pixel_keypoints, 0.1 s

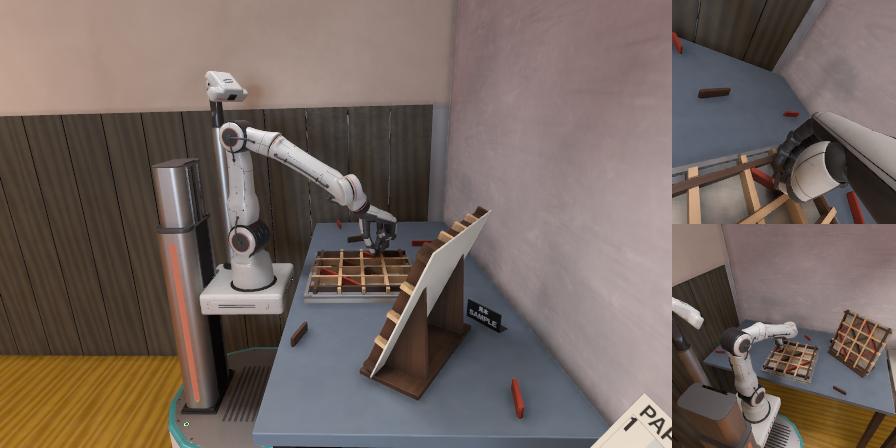R 147 89 1375, 9 93 35, 76 -29 58, 10, tips 22 52 176, 34 84 178, 9 84 178, -14 58 93, -30 55 84. Base. Camera 554, -3 -96 -29

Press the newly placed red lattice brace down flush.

R538483500536532497544527502t498492502i500500500m500500500r500500500l500500499 B500500500
